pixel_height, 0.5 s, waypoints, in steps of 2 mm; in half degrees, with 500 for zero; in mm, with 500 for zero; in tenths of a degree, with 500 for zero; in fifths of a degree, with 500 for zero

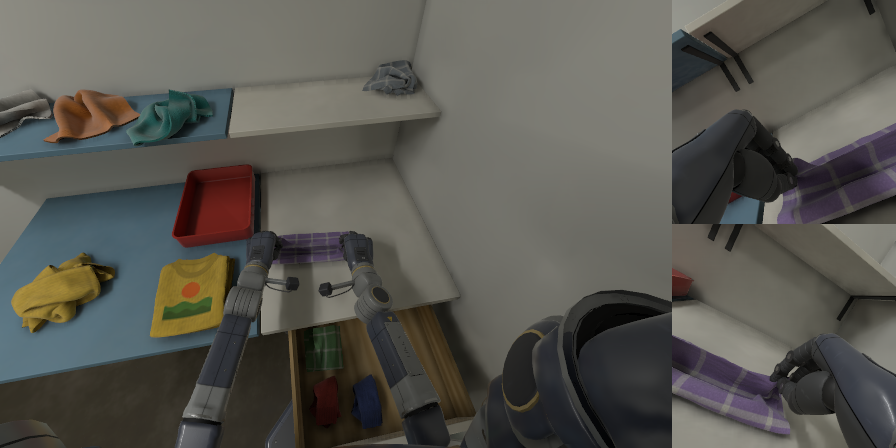R 27 642 417, -19 77 60, 0 -61 79, 0, tips 16 55 119, 26 56 126, 3 52 125, -13 48 121, -27 50 109. L -172 631 418, 13 77 62, 10 61 -78, 0, tips 11 -30 125, 20 -38 121, 4 -41 120, -13 -46 122, -28 -49 109. Base. Head -10 52. Camera 1440, 0 79 61, 100 0 0

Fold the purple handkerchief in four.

R345246394491503496500t505523484i493478490m502490495r500501500l500501500 L278244399491497502500t503479494i499511493m501502499r500500500l500500500
